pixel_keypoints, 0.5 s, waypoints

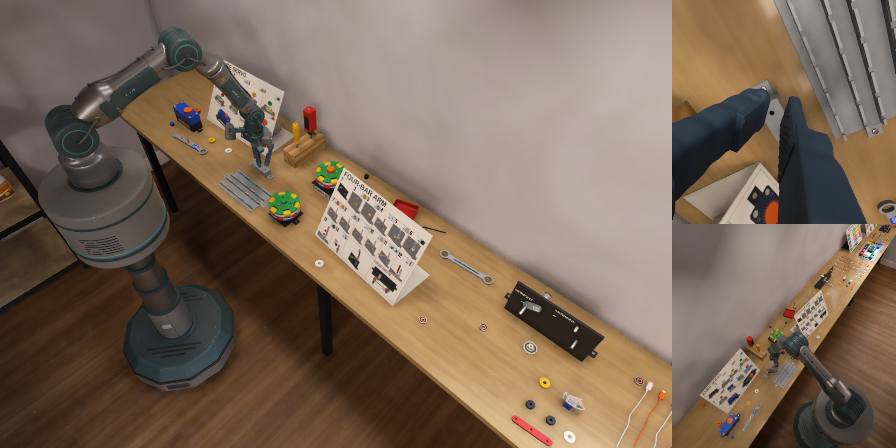R -312 -254 1935, 2 65 76, -100 4 -1, 15. Base. Camera 2235, -1 -64 -77

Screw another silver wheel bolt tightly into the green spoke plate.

R417368534426401531417400534 B500500500
